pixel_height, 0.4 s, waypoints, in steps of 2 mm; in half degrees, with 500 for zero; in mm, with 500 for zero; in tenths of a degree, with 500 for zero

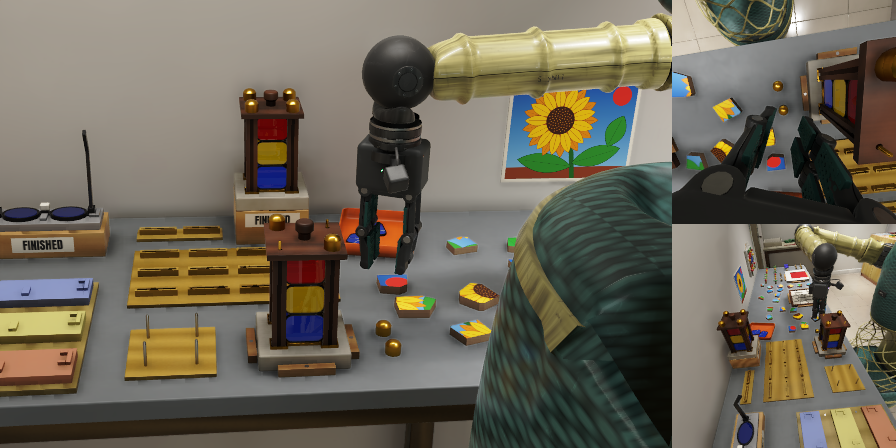R 83 506 1089, 0 100 0, -95 0 30, 32. Base. Camera 1426, 1 40 92, 100 -3 0

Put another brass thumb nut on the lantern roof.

R385289432500459500500 B500500500
